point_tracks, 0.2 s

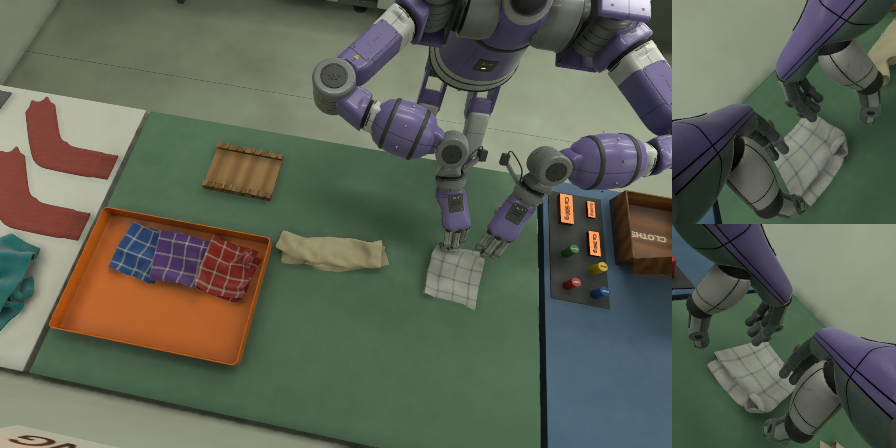R 279 15 936, -1 43 90, 18 89 -43, 52, tips 15 13 124, 21 80 125, 4 81 126, -12 81 122. L 371 32 931, -5 42 90, 52 -76 38, 52, tips 15 -13 124, 21 -80 125, 4 -80 125, -13 -81 121. Base. Camera 971, 2 -38 -93
0: (462.4, 206.4, 0.828)
1: (443.0, 216.4, 0.951)
2: (451.8, 242.5, 0.920)
3: (0.015, 0.013, 0.124)
4: (0.021, 0.080, 0.125)
5: (0.004, 0.081, 0.126)
6: (-0.012, 0.081, 0.122)
10: (507.5, 214.5, 0.822)
11: (490.4, 224.9, 0.944)
12: (479.7, 247.6, 0.917)
13: (0.015, -0.013, 0.124)
14: (0.021, -0.080, 0.125)
15: (0.004, -0.080, 0.125)
16: (-0.013, -0.081, 0.121)
base: (0.000, 0.000, 0.000)

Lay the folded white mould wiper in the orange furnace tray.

0: (458.5, 211.7, 0.849)
1: (440.0, 221.8, 0.972)
2: (449.0, 247.2, 0.940)
10: (503.6, 219.5, 0.843)
11: (486.9, 229.8, 0.965)
12: (476.4, 252.0, 0.936)
15: (0.004, -0.081, 0.125)
